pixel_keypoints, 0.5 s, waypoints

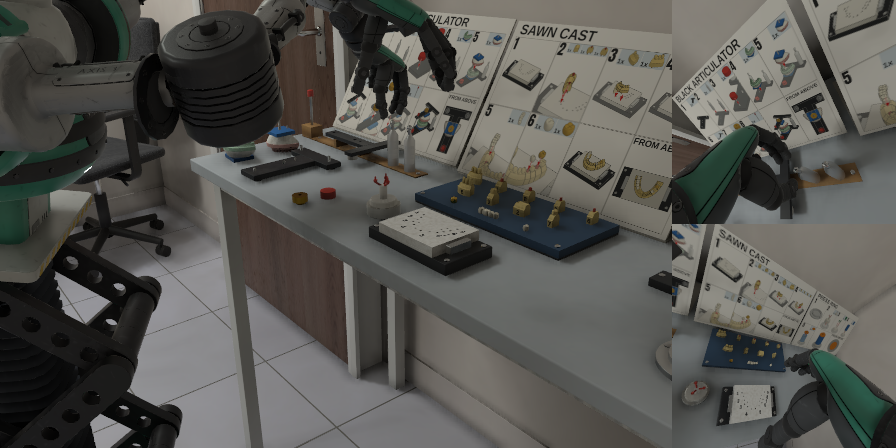R 88 -192 918, 4 92 39, 100 -7 5, 96, tips 15 -12 123, 21 106 124, 4 106 125, -13 107 122, -28 104 102. L 104 -220 1302, 3 92 38, -59 33 -74, 29, tips 16 -26 124, 23 -69 125, 6 -70 124, -10 -40 65, -21 -39 59. Base. Camera 428, -5 -92 -39

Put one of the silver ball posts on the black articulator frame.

R562150500520291500604283500t500500500 L554241503548340500562332504t500505501i500498500m500498501r500500501l501500501 B500500500
